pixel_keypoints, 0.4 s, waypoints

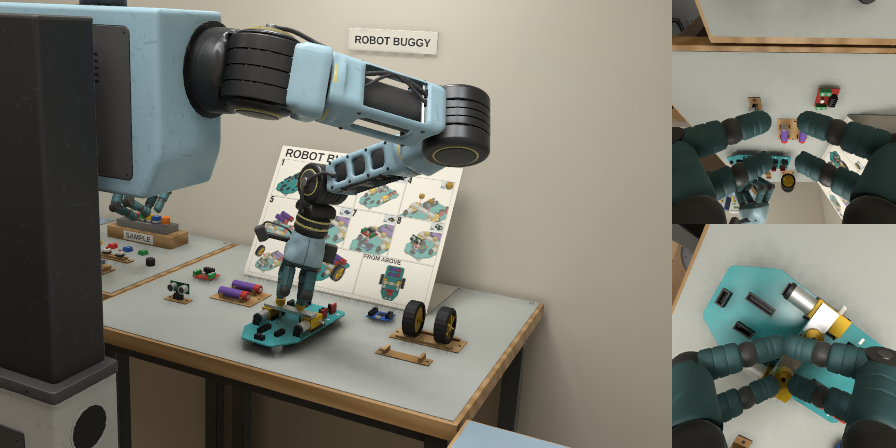R -82 140 1319, -28 93 22, -8 -25 96, 0, tips 19 -5 108, 19 7 108, -19 10 110, -19 -12 109. L -380 -8 1548, 32 94 6, 45 -21 87, 16, tips 19 16 109, 19 -16 109, -19 -16 109, -19 16 109. Base. Camera 534, 4 -97 -25

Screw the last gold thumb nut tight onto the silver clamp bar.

R469526495452617516462614511t500500499i500499499m500497498r500504498 L293409500320490501306497498t500502500i500499500m500499500r500501500 B500500500
